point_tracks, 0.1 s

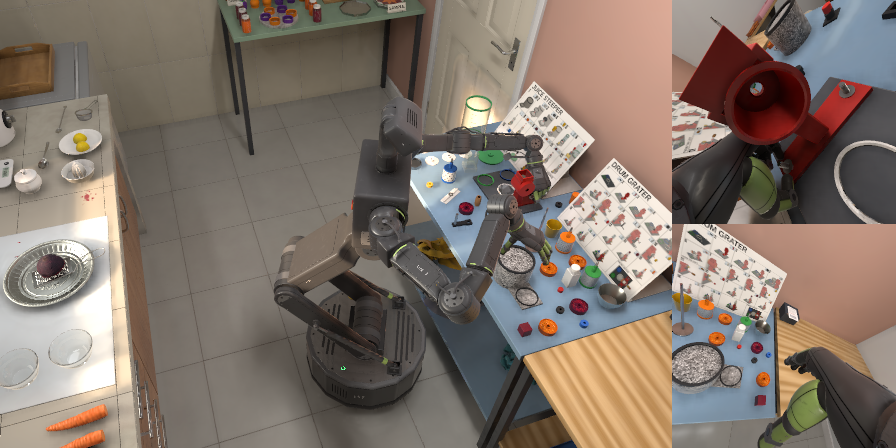R 554 87 1678, -1 69 72, 99 10 -9, 96, tips 15 -12 123, 21 106 124, 4 106 125, -13 107 122, -28 104 102. L 782 -101 2252, 17 68 72, -9 -71 70, 13, tips 17 -27 108, 18 -64 107, 6 -44 65, -10 -42 58, -22 -41 53. Base. Camera 1569, 0 -69 -72
0: (533.0, 224.5, 1.591)
1: (502.5, 250.5, 1.683)
2: (542.6, 254.6, 1.673)
3: (0.015, -0.012, 0.123)
4: (0.021, 0.106, 0.124)
5: (0.004, 0.106, 0.125)
6: (-0.013, 0.107, 0.122)
7: (-0.028, 0.104, 0.102)
10: (534.8, 175.2, 2.166)
11: (530.9, 194.8, 2.263)
12: (533.6, 200.4, 2.241)
13: (0.017, -0.027, 0.108)
14: (0.018, -0.064, 0.107)
15: (0.006, -0.044, 0.065)
16: (-0.010, -0.042, 0.058)
17: (-0.022, -0.041, 0.053)
base: (0.000, 0.000, 0.000)

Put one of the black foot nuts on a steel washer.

0: (532.9, 224.4, 1.591)
1: (502.5, 250.5, 1.683)
2: (542.5, 254.6, 1.673)
10: (534.8, 175.2, 2.166)
11: (530.7, 194.4, 2.265)
12: (533.8, 200.8, 2.239)
13: (0.017, -0.024, 0.107)
14: (0.017, -0.070, 0.107)
15: (0.006, -0.043, 0.072)
16: (-0.010, -0.040, 0.064)
17: (-0.022, -0.039, 0.058)
